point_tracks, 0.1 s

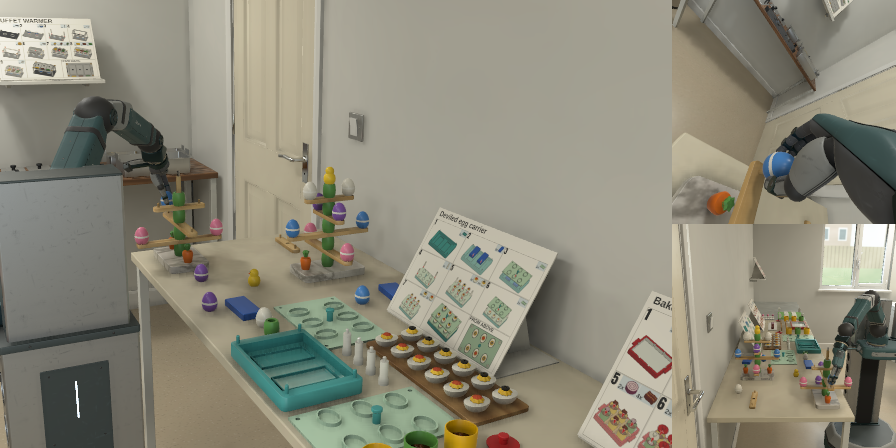R -528 -79 2341, 23 92 31, -20 -27 94, 32, tips 15 22 124, 21 70 125, 4 70 125. Base. Camera 745, 3 -96 -27
0: (153.4, 161.1, 2.303)
1: (165.1, 199.7, 2.316)
2: (165.3, 195.7, 2.365)
3: (0.015, 0.022, 0.124)
4: (0.021, 0.070, 0.125)
5: (0.004, 0.070, 0.125)
base: (0.000, 0.000, 0.000)

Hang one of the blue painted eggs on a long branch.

0: (153.4, 162.3, 2.302)
1: (165.3, 200.3, 2.322)
2: (165.4, 197.3, 2.357)
3: (0.016, 0.035, 0.122)
4: (0.020, 0.061, 0.123)
5: (0.004, 0.066, 0.124)
